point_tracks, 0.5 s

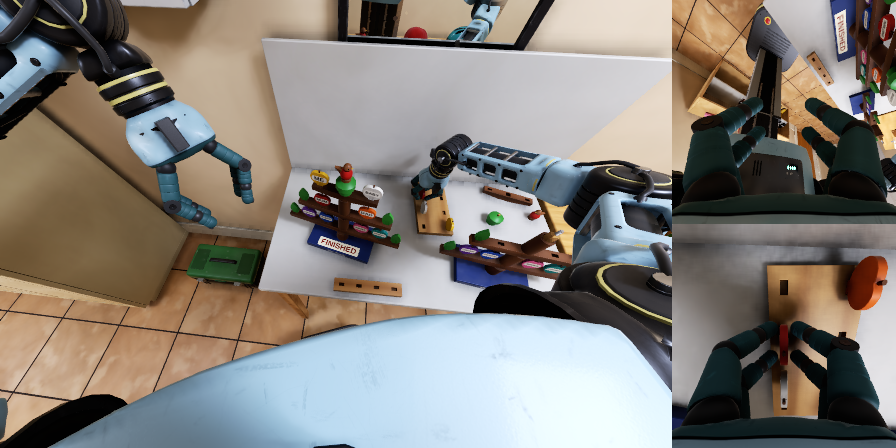R 299 -109 774, 1 34 94, 100 6 -4, 12, tips 19 -14 131, 19 15 131, -19 15 131, -19 -15 131. L -165 -31 329, 29 72 63, 73 -59 34, 43, tips 19 29 131, 19 -30 131, -19 -30 131, -19 29 131. Base. Head -14 60. Camera 661, 0 -50 -87
0: (435.8, 172.4, 0.661)
1: (416.9, 191.2, 0.775)
2: (426.3, 191.8, 0.774)
3: (0.019, -0.014, 0.131)
4: (0.019, 0.015, 0.131)
5: (-0.019, 0.015, 0.131)
6: (-0.019, -0.015, 0.131)
10: (159.3, 119.5, 0.254)
11: (241.8, 190.5, 0.340)
12: (203.3, 214.3, 0.319)
13: (0.019, 0.029, 0.131)
14: (0.019, -0.030, 0.131)
15: (-0.019, -0.030, 0.131)
16: (-0.019, 0.029, 0.131)
base: (0.000, 0.000, 0.000)
head: (-0.243, 1.049)

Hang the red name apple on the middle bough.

0: (435.9, 172.4, 0.661)
1: (418.7, 191.3, 0.774)
2: (424.5, 191.7, 0.774)
3: (0.019, -0.008, 0.131)
4: (0.019, 0.009, 0.131)
5: (-0.019, 0.010, 0.130)
6: (-0.019, -0.010, 0.130)
10: (159.4, 119.5, 0.254)
11: (241.9, 190.5, 0.340)
12: (203.3, 214.3, 0.319)
15: (-0.019, -0.029, 0.131)
